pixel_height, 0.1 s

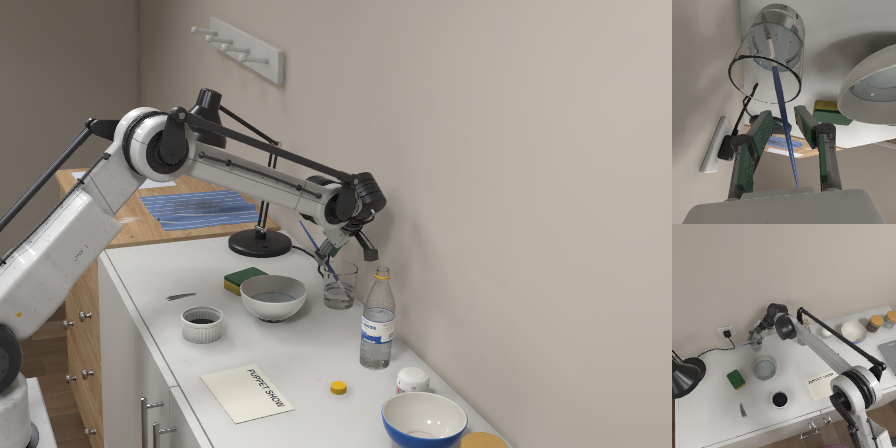R 28 805 1907, -28 79 54, -65 26 -71, 28. Camera 925, 2 36 93, 100 -6 0

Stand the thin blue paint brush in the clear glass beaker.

R326253123500500500506
